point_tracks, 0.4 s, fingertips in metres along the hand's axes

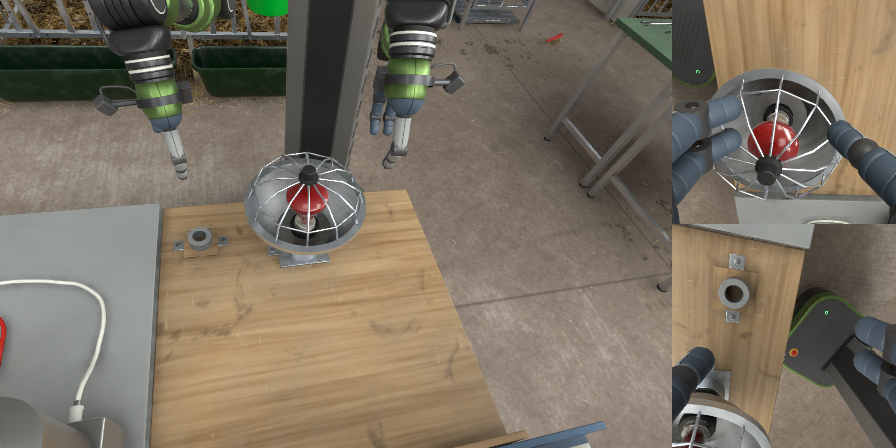R -283 -133 679, -20 46 87, -43 -83 34, 90, tips 0 -54 145, 12 52 146, -12 53 147. L 79 -130 627, -13 55 83, 9 84 -54, 54, tips 0 37 145, 12 -35 146, -12 -35 146. Base. Camera 715, 12 -60 -79
0: (157.9, 94.7, 0.575)
1: (180.8, 171.1, 0.660)
2: (162.4, 122.4, 0.697)
3 thumb: (0.000, -0.054, 0.145)
4 index: (0.012, 0.052, 0.146)
5 middle: (-0.012, 0.053, 0.147)
10: (405.3, 77.5, 0.528)
11: (388.1, 159.1, 0.606)
12: (380.9, 125.4, 0.647)
13 thumb: (0.000, 0.037, 0.145)
14 index: (0.012, -0.035, 0.146)
15 middle: (-0.012, -0.035, 0.146)
base: (0.000, 0.000, 0.000)

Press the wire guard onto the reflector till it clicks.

done
